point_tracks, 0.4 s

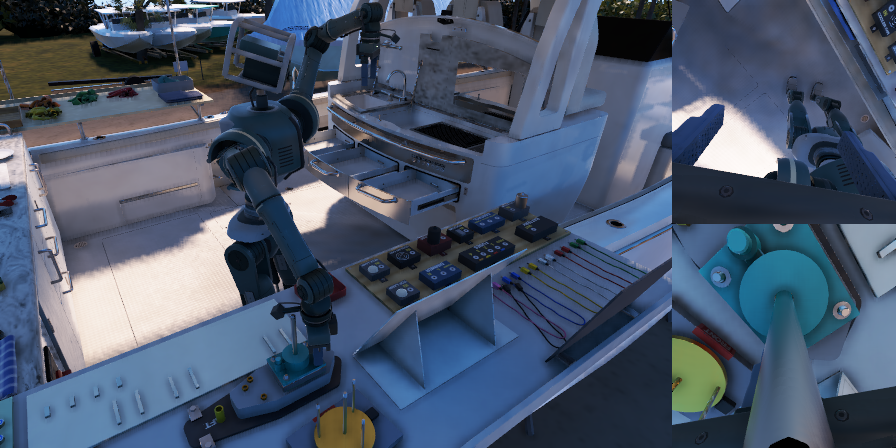R -42 307 1005, 0 86 51, -15 -50 85, 13. L 116 -512 1524, 0 86 51, -31 48 -82, 110. Base. Camera 865, 0 -86 -51
0: (315.3, 316.7, 0.944)
1: (317.6, 360.9, 0.992)
2: (316.0, 350.2, 1.019)
10: (369.3, 40.9, 1.463)
11: (363.3, 81.6, 1.471)
12: (372.4, 73.9, 1.577)
base: (0.000, 0.000, 0.000)

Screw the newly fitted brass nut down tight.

0: (315.3, 316.6, 0.944)
1: (315.4, 362.5, 0.987)
2: (318.2, 348.5, 1.024)
10: (369.3, 41.0, 1.464)
11: (363.3, 81.6, 1.471)
12: (372.4, 73.9, 1.578)
